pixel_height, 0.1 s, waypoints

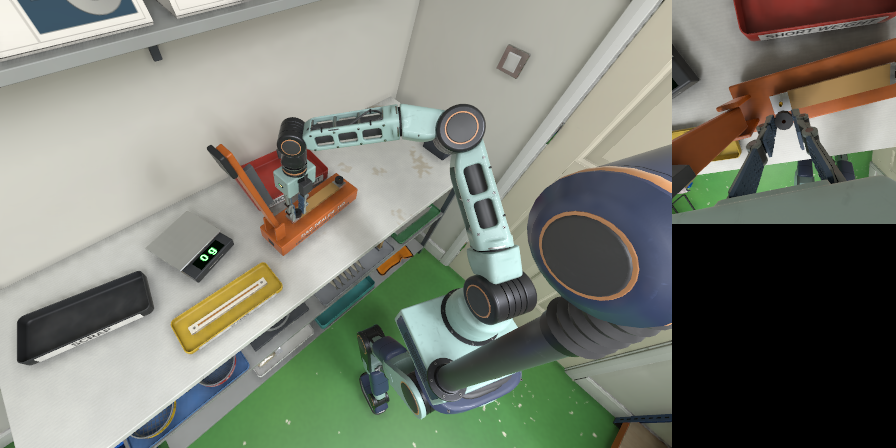R -70 745 555, -1 100 1, 70 0 72, 29. Base. Camera 873, 5 82 57, 100 -6 0

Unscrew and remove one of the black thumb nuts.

R300215113500501500497 B500500500
